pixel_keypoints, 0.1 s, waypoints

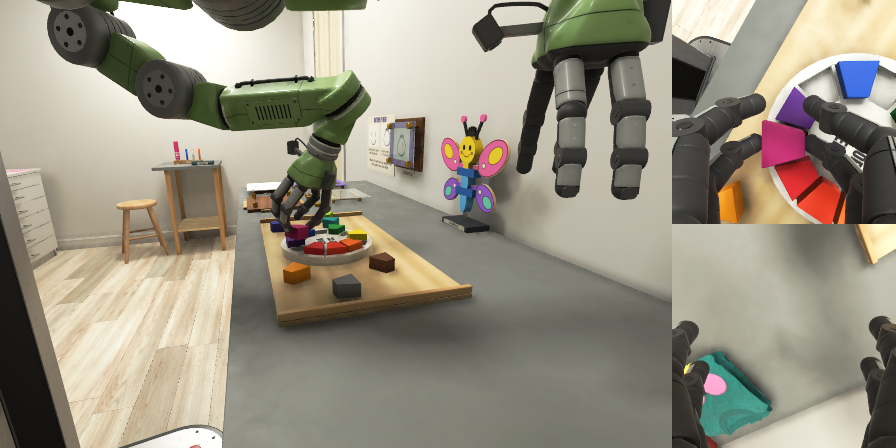R 214 -51 322, 2 96 26, 28 -26 92, 126, tips 18 -74 147, 18 74 147, -18 74 147, -18 -74 147. L -84 -7 693, -38 80 47, 71 -7 70, 28, tips 18 22 146, 18 -22 147, -18 -24 147, -18 24 147. Base. Camera 258, -2 -96 -27

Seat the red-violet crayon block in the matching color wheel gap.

R747205502i500500500m500500500r500500500 L479418492468495495447497488t500501501i500500500m500509498r500491497 B500500500
